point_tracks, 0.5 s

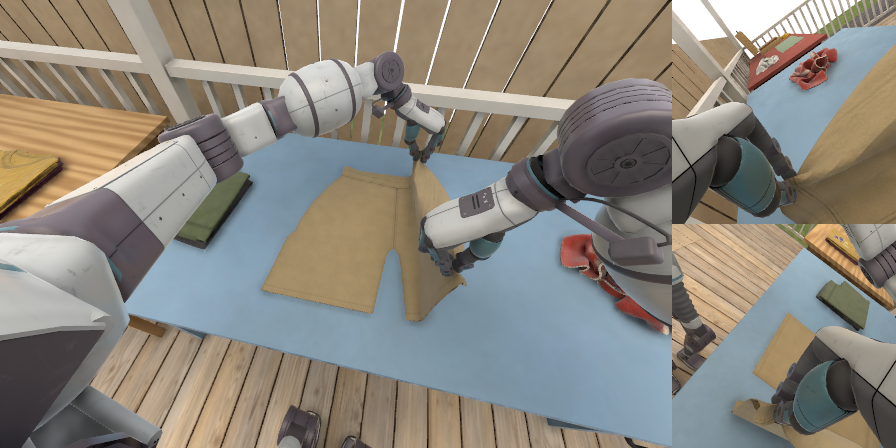R 194 68 425, 23 60 77, -95 -3 31, 0, tips 20 49 154, 30 64 155, 6 63 153. L 253 -202 742, 16 60 79, -96 -8 26, 0, tips 21 -44 154, 30 -65 156, 3 -62 155. Base. Head 22 55. Camera 1419, 0 -57 -82
0: (461.0, 220.1, 0.333)
1: (456.8, 263.7, 0.422)
2: (443.8, 262.8, 0.428)
3: (0.020, 0.049, 0.154)
4: (0.030, 0.064, 0.155)
5: (0.006, 0.063, 0.153)
10: (425.9, 116.4, 0.648)
11: (417.3, 154.2, 0.745)
12: (424.5, 154.3, 0.740)
13: (0.021, -0.044, 0.154)
14: (0.030, -0.065, 0.156)
15: (0.003, -0.062, 0.155)
base: (0.000, 0.000, 0.000)
head: (0.383, 0.959)

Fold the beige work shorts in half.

0: (397.9, 194.8, 0.319)
1: (412.8, 245.5, 0.405)
2: (400.0, 245.2, 0.412)
3: (0.026, 0.087, 0.136)
4: (0.028, 0.036, 0.143)
5: (0.007, 0.054, 0.149)
10: (407.9, 108.2, 0.641)
11: (403.8, 147.5, 0.737)
12: (410.9, 147.2, 0.731)
13: (0.026, -0.083, 0.137)
14: (0.028, -0.038, 0.143)
15: (0.007, -0.049, 0.148)
head: (0.382, 0.959)
